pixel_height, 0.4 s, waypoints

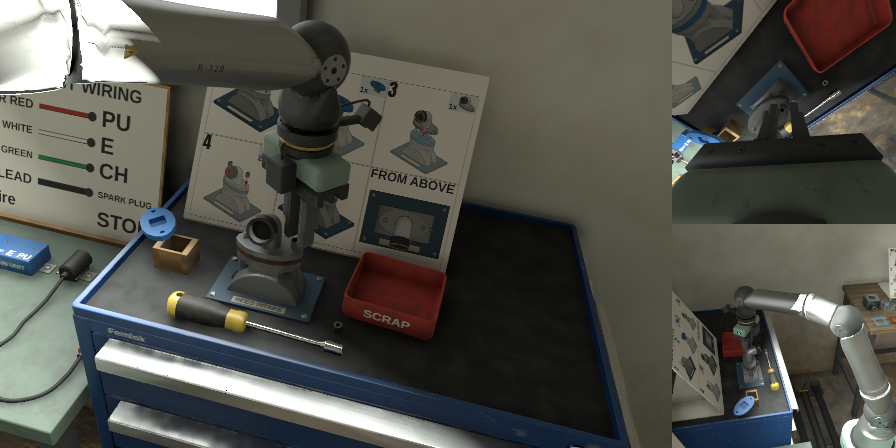R -3 412 572, 0 100 0, 64 0 -77, 17. Camera 522, 6 57 82, 99 -11 0

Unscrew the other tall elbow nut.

R296237100500602500500
